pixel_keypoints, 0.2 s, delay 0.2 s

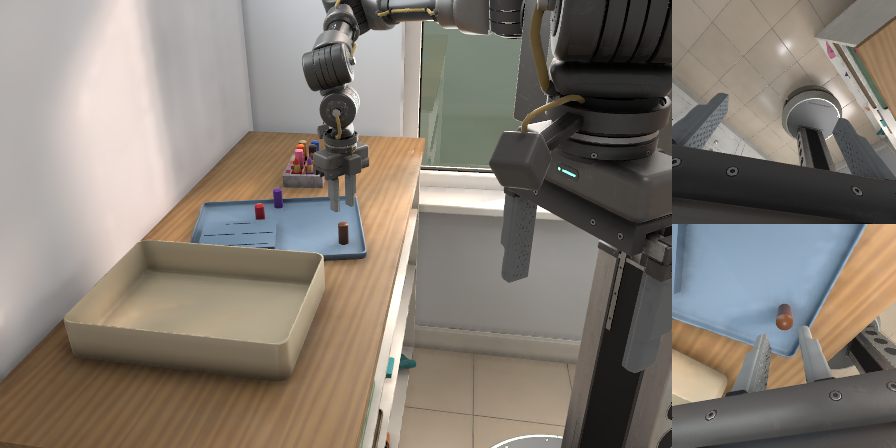R 14 -45 1304, 3 89 46, 78 -30 54, 30. L 169 57 445, 3 89 46, -43 -40 81, 110. Base. Camera 1519, -3 -89 -46

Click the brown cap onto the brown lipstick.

R504420519496504518514493518 L760381501 B500500500
